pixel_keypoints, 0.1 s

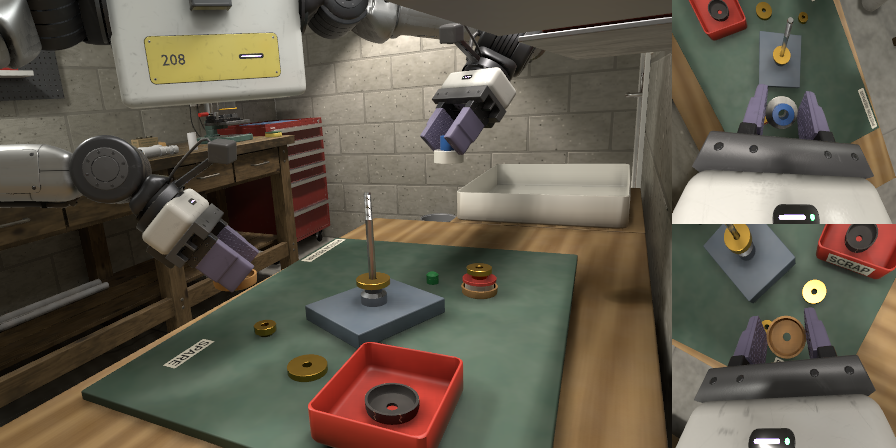R -115 48 571, 76 62 20, 6 24 -97, 47. L 152 -118 673, -56 82 -15, -50 -18 85, 39. Base. Camera 306, -8 -97 -25

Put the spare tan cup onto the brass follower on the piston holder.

R353400474432485507442502521 L651273500595371497622372503 B500500500
